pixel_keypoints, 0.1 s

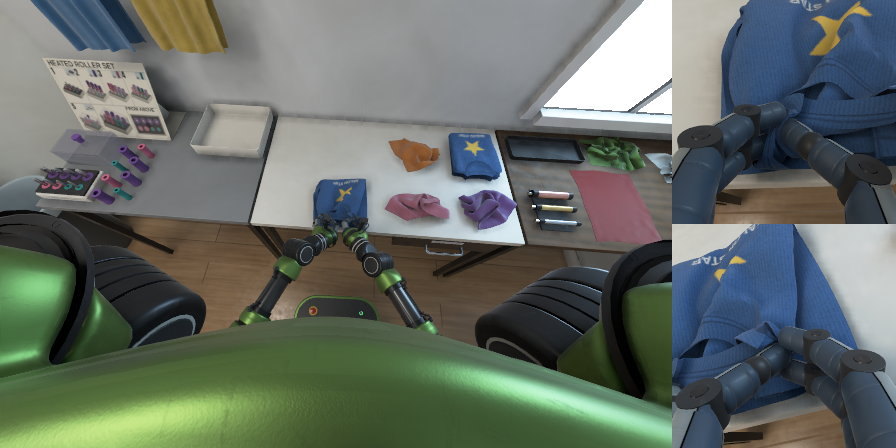R 70 -14 862, 4 -52 85, 95 28 12, 0, tips 0 -4 144, 12 5 148, -12 2 144. L -34 -19 866, 4 -52 85, 98 20 7, 0, tips 0 5 145, 12 -8 148, -12 -10 145. Base. Head 3 66. Camera 1600, 0 -41 -91

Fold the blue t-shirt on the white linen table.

R518527497515497496519499496t500522486i500478488m500486493 L488525496493497496488496496t500487493i500513494m500504498 B500500500
